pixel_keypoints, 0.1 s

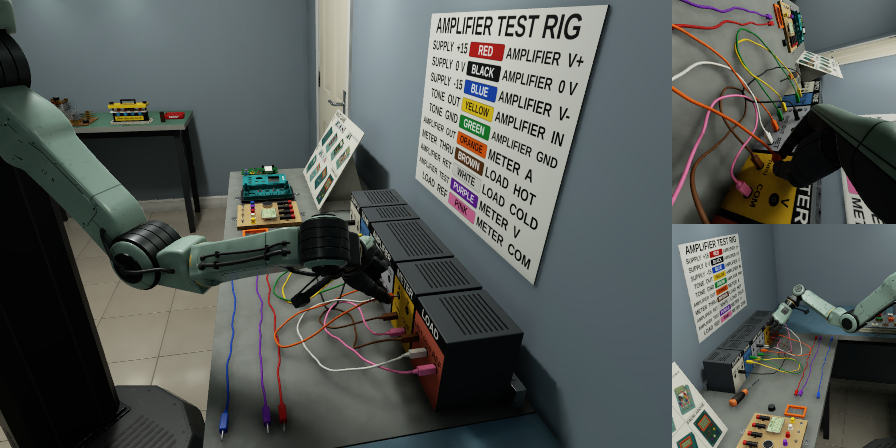R 93 135 803, 63 65 43, -16 -44 88, 0, tips 20 44 148, 21 69 150, 8 54 76, -13 52 67. Base. Camera 576, 1 -90 -44

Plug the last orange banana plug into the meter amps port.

R510545502548605501546596501t500518494i503481493m500501499r500500500 B500500500
